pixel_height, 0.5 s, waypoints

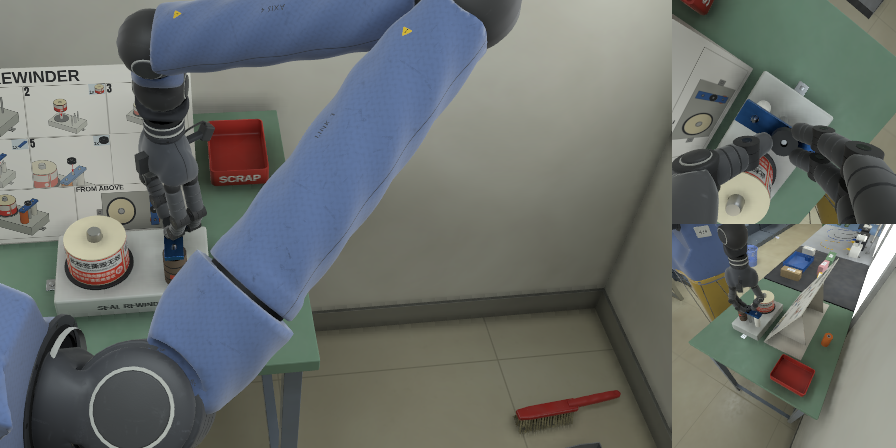R -192 1059 1030, 0 100 -1, 63 -1 -77, 19, tips 0 -24 176, 15 17 178, -15 17 178. Camera 1203, 5 71 70, 100 -7 0

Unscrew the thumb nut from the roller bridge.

R171217145501389501486t500514495i500487495m500490496
